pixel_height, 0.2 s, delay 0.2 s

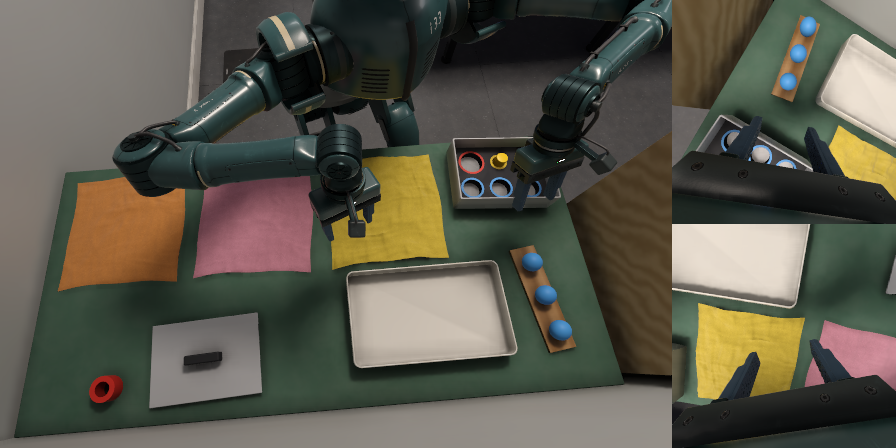R 14 653 237, 8 98 -16, -90 0 -45, 70. L 376 659 293, 11 91 -39, -94 -3 -34, 60. Base. Camera 798, -1 94 34, 100 1 0

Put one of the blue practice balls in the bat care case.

R348224146 L537198142499498496500 B500500500
